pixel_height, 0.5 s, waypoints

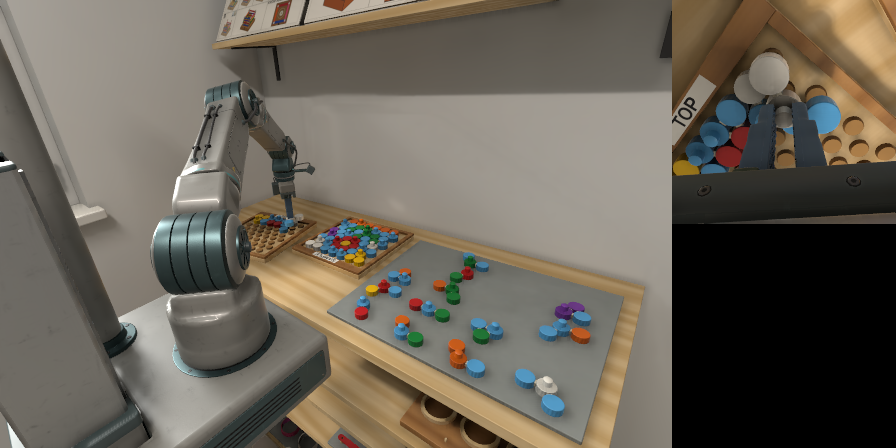R -195 450 1115, -1 100 0, 23 0 -97, 13. Base. Camera 524, -4 41 91, 100 9 0

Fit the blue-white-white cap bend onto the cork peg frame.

R290219051500500500487 B500500500
